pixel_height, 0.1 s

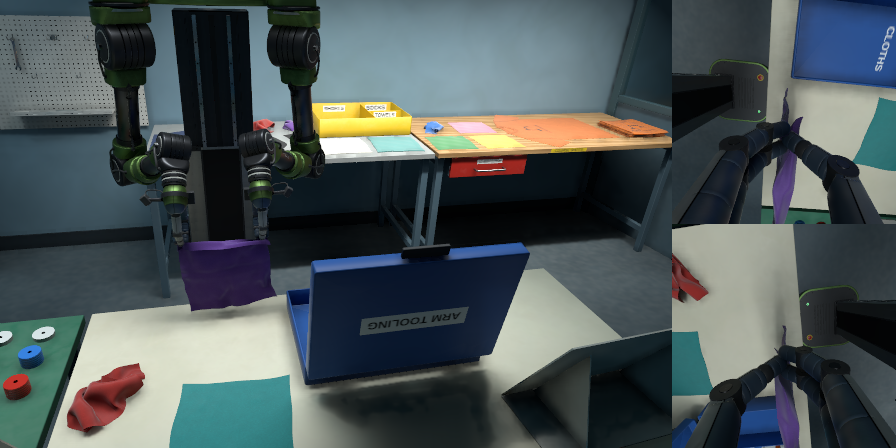R -384 625 1148, 0 100 0, -19 0 98, 0, tips 0 -6 145, 12 3 146, -12 2 147. L -179 624 1195, 0 100 0, 23 0 -97, 0, tips 0 7 145, 12 -2 147, -12 -2 146. Base. Camera 864, 1 44 90, 100 -3 0

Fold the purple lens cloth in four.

R180251213500500500500t500530480i500475486m500476485 L262244214t500470480i500524486m500524486 B500500500
